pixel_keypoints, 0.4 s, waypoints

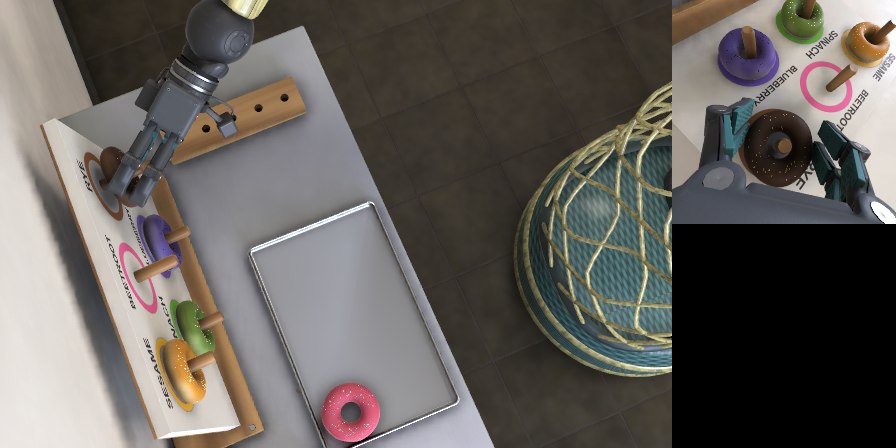R -267 -56 1244, -52 83 21, 5 28 -96, 82. Camera 1428, 0 -25 -97

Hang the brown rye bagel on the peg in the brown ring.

R333330504295428509281460498
